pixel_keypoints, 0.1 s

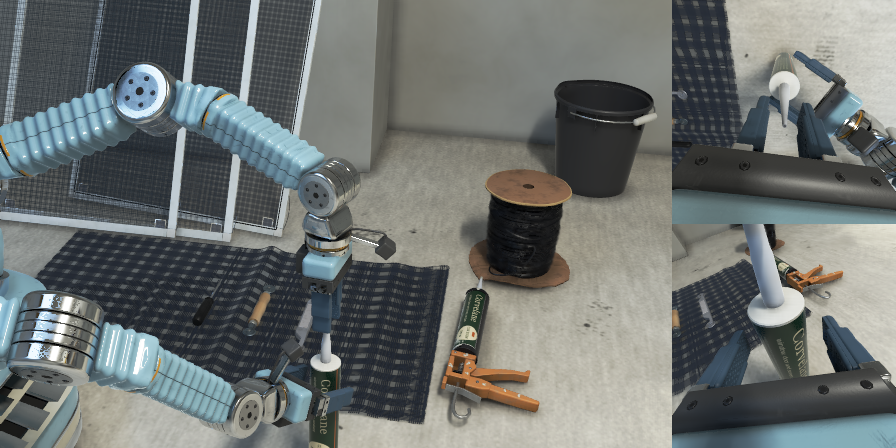R -22 259 1571, 58 -1 82, 78 30 -55, 84. L -15 145 1519, -2 89 45, -32 42 -85, 34. Camera 1119, 3 -89 -45

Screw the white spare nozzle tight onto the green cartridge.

R420763475443724478496765476 L472491491472612484483581493
